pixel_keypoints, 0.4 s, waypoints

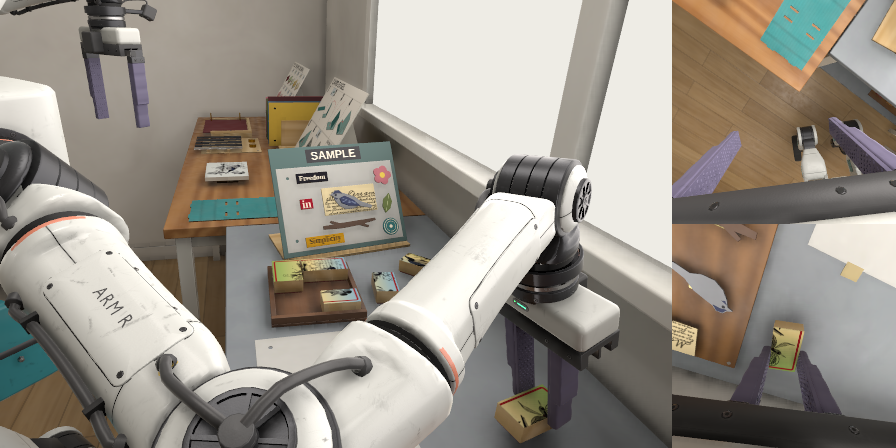R 225 192 512, 22 84 49, -44 -37 82, 38. L -432 -216 938, -3 92 39, 82 24 -51, 128. Base. Camera 422, 3 -92 -39

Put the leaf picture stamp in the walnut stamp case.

R654569535656688590638678516 L277244500 B500500500
